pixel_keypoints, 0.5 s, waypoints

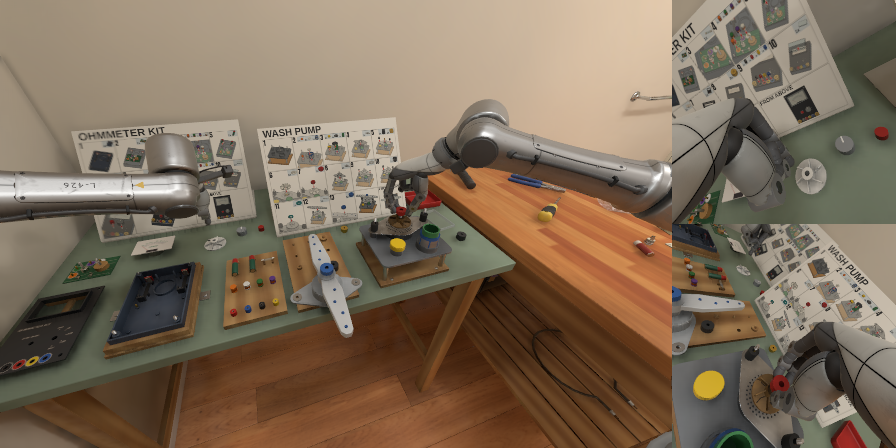R 159 -36 607, 0 80 60, -82 -34 46, 15, tips 16 35 134, 26 67 135, 8 66 135, -11 46 60. L -336 -9 656, 0 81 59, 52 50 -69, 0, tips 22 -47 87, 19 -51 134, 6 -47 80, -11 -44 71. Base. Camera 461, 0 -81 -59

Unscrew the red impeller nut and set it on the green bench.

R577397488572472494564468484t503527490i498489497m499487494r500499501 L355430500371496500370491500t500499500i500500500m500500501r500500500 B500500500
